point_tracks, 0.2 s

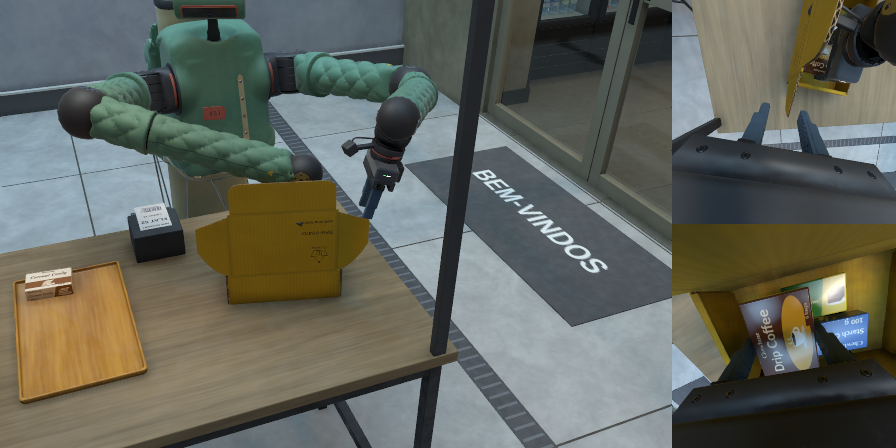R -75 74 1678, -1 89 45, -99 5 -13, 79. L 65 -36 1523, -28 83 48, -12 -52 84, 40. Base. Camera 1036, 2 -84 -54
0: (302.5, 208.5, 1.624)
1: (324.0, 253.5, 1.684)
2: (281.9, 256.1, 1.672)
10: (383.4, 156.5, 1.466)
11: (363.5, 199.1, 1.548)
12: (368.0, 213.3, 1.498)
base: (0.000, 0.000, 0.000)

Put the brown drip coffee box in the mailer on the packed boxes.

0: (302.3, 212.1, 1.629)
1: (327.4, 256.6, 1.691)
2: (278.2, 259.6, 1.676)
10: (383.4, 156.3, 1.466)
11: (363.6, 198.9, 1.549)
12: (368.0, 213.0, 1.498)
